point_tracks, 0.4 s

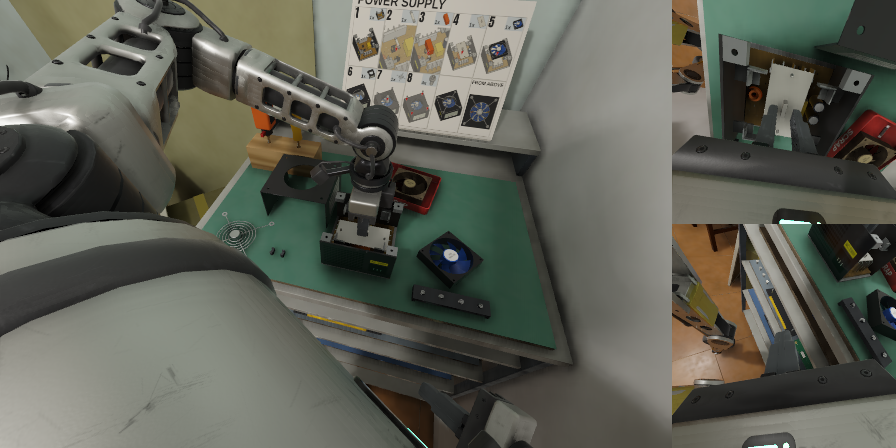R 142 257 401, -43 -11 90, 45 -88 12, 0. L 57 2 540, 0 63 78, 25 -75 61, 20. Base. Head 44 51. Camera 503, 0 -63 -78
0: (509.8, 466.0, 0.294)
1: (425.9, 398.9, 0.400)
2: (431.4, 386.3, 0.402)
10: (368.4, 179.6, 0.447)
11: (364.6, 216.9, 0.552)
12: (361.0, 231.7, 0.528)
base: (0.000, 0.000, 0.000)
head: (0.766, 0.889)

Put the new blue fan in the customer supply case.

0: (509.8, 466.2, 0.294)
1: (425.9, 399.1, 0.400)
2: (431.4, 386.4, 0.402)
10: (370.5, 162.9, 0.420)
11: (365.9, 205.5, 0.525)
12: (362.2, 220.5, 0.501)
head: (0.764, 0.888)
